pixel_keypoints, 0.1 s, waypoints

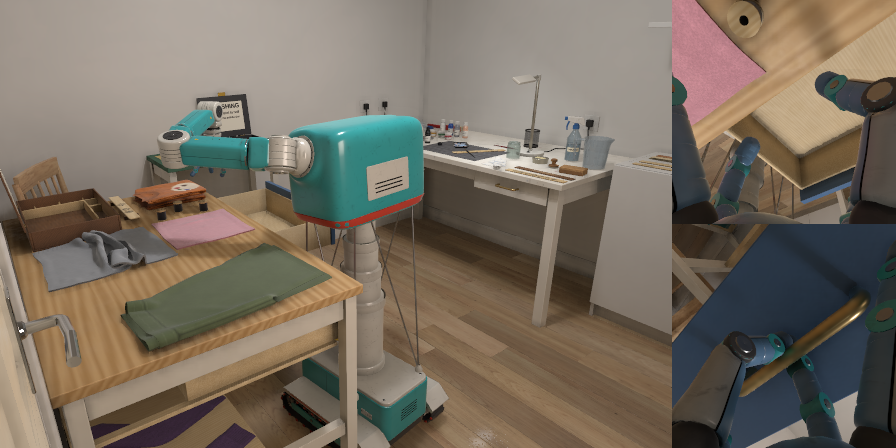R -134 -66 2121, -76 53 -38, -29 -80 -52, 0, tips 0 -1 121, 83 0 119, 0 4 125, -76 0 121. L -427 -186 1791, 2 93 36, -68 -25 69, 59, tips 0 37 123, 93 0 111, 0 -36 123, -96 0 109. Base. Camera 1383, -2 -94 -35

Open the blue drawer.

R491453502470478504468470501t500520483i501500499m500462466r500500500 L377372500374418502387425498t500500500i503500497m500500500r499500499 B500500499
